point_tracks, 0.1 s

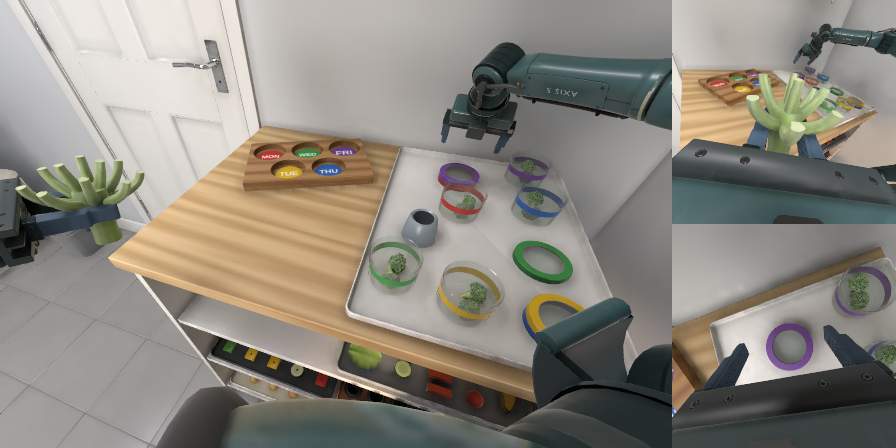R 310 -189 659, 22 29 93, 90 30 -31, 105. L -300 -26 372, 78 -25 57, 60 55 -58, 33. Base. Head -21 43. Camera 1264, 0 -73 -68
0: (483.4, 105.9, 0.547)
1: (442.1, 135.2, 0.678)
2: (499.3, 146.7, 0.639)
10: (-36.2, 226.7, 0.304)
11: (106.8, 213.5, 0.357)
12: (101.6, 192.7, 0.387)
base: (0.000, 0.000, 0.000)
head: (-0.375, 0.754)

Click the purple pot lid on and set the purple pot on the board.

0: (482.1, 109.4, 0.551)
1: (441.3, 137.8, 0.682)
2: (498.1, 149.4, 0.643)
10: (-36.2, 226.3, 0.304)
11: (106.1, 210.4, 0.360)
12: (102.2, 194.8, 0.383)
